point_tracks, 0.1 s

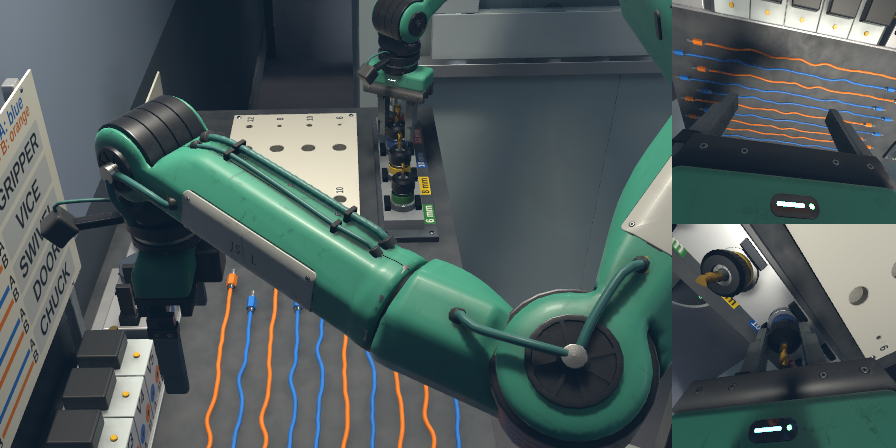R 108 -166 1490, 2 82 58, -88 -26 39, 37. L -144 107 812, 3 81 59, 1 -59 81, 110. Base. Camera 1676, -2 -81 -59
0: (397.8, 66.3, 1.421)
1: (410.8, 132.5, 1.479)
2: (381.3, 125.6, 1.501)
10: (167.8, 234.1, 0.742)
11: (195.3, 290.1, 0.865)
12: (174.5, 384.1, 0.759)
base: (0.000, 0.000, 0.000)

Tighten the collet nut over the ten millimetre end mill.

0: (398.7, 66.6, 1.422)
1: (405.4, 134.2, 1.476)
2: (389.0, 124.4, 1.506)
10: (168.3, 233.6, 0.742)
11: (195.7, 289.8, 0.865)
12: (174.9, 383.6, 0.759)
